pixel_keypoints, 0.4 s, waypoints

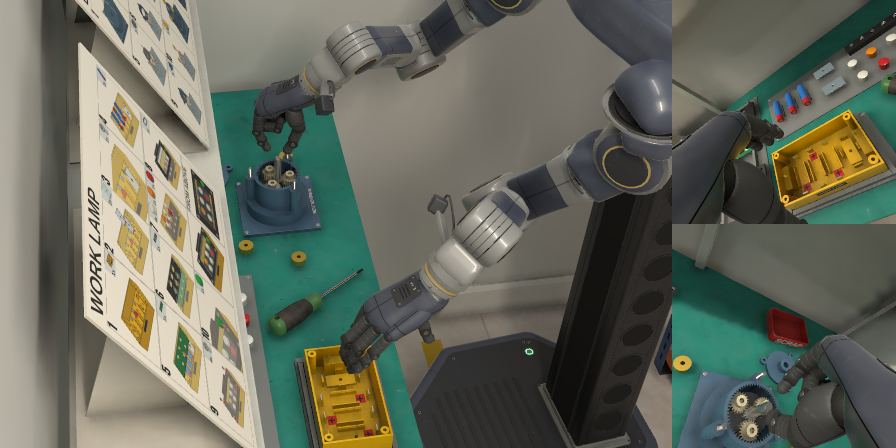R -98 -130 1868, -6 71 70, -99 -15 7, 9, tips 15 30 124, 15 64 125, 6 43 70, -10 41 61, -22 40 56. L 72 167 1552, -3 71 70, 96 -17 21, 96, tips 15 12 123, 21 -106 124, 4 -106 125, -13 -107 122, -28 -104 102. Base. Camera 2146, 3 -71 -70

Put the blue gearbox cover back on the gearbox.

R442297500458386500423378501t500475502i503527502m499512534r500500503l500499502 L557591500 B500500500
